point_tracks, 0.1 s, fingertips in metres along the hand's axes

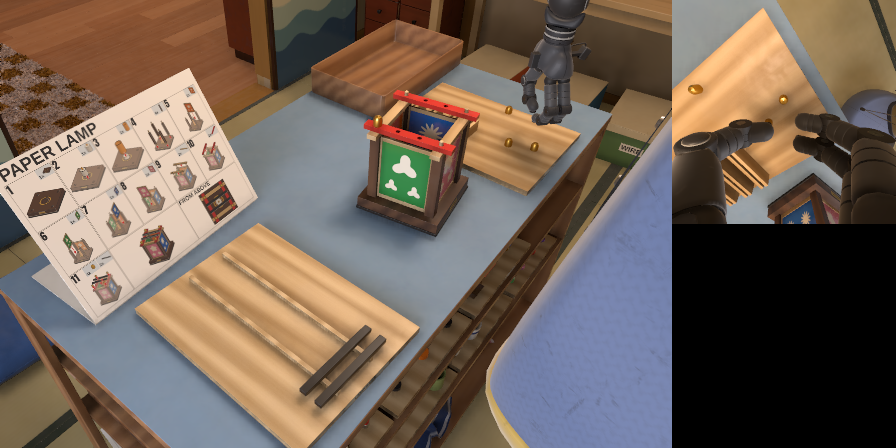R 455 -246 1284, 0 75 66, 20 65 -73, 23, tips 0 -24 159, 15 22 160, -15 22 160. Base. Camera 797, 0 -74 -68
0: (549.6, 64.8, 1.205)
1: (531.7, 109.5, 1.300)
2: (540.5, 119.2, 1.268)
3 thumb: (0.000, -0.024, 0.159)
4 index: (0.015, 0.022, 0.160)
5 middle: (-0.015, 0.022, 0.160)
base: (0.000, 0.000, 0.000)

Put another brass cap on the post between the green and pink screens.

0: (550.5, 80.7, 1.238)
1: (532.4, 122.9, 1.334)
2: (542.1, 132.7, 1.303)
